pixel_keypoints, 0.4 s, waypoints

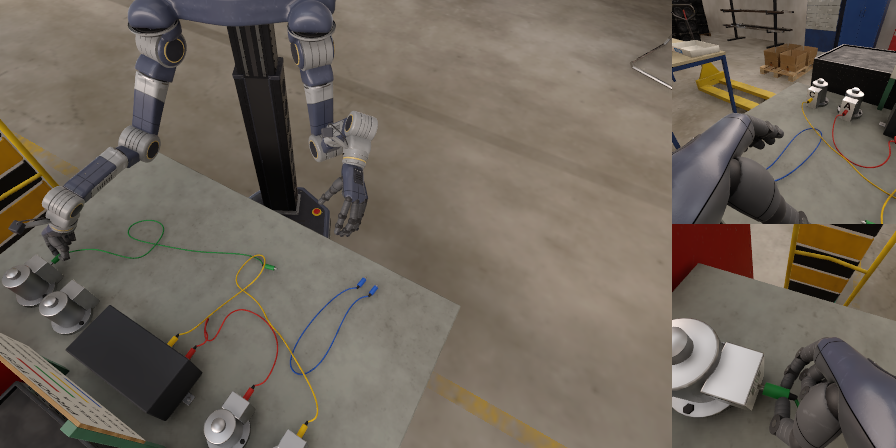R -789 100 1116, -4 88 47, -79 -31 52, 2, tips 17 34 106, 20 57 108, 7 45 62, -11 43 55, -22 42 51. L -14 -22 989, -54 73 43, -40 -67 63, 96, tips 15 12 123, 21 -106 124, 4 -106 125, -13 -107 122, -28 -104 102. Base. Camera 1838, 1 -57 -82

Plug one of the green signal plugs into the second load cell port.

R214495498227552500226549496t503514493i502486492m500500501r500500501l500501499 L520431500 B500500500
